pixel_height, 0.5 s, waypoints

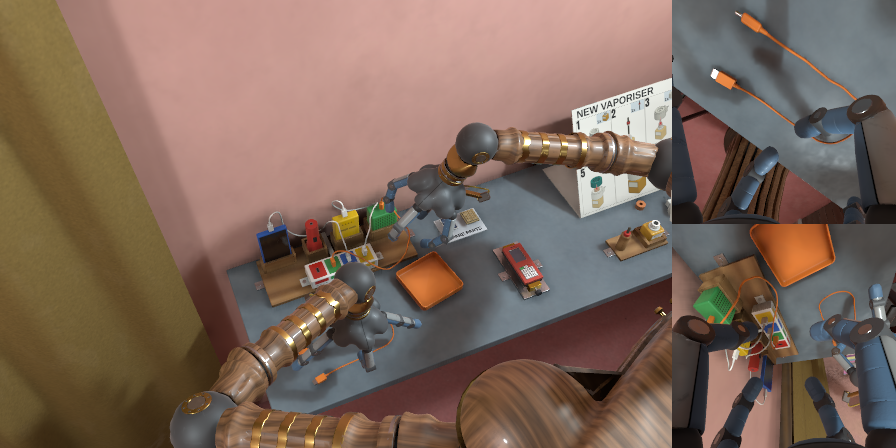R 95 1191 894, -44 90 0, -60 -30 -74, 90, tips 0 -55 179, 54 0 179, 0 54 179, -55 0 179. L -30 1362 676, -1 100 1, -34 -1 94, 33, tips 0 30 163, 146 0 158, 0 -23 163, -144 0 159. Base. Camera 1425, -5 80 60, 100 6 0

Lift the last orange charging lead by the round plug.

R395233216497489506501t500500500i500500501m500500500r500500500 L358353032499498499490t500494499i501500500m500504500r498500499 B500499500
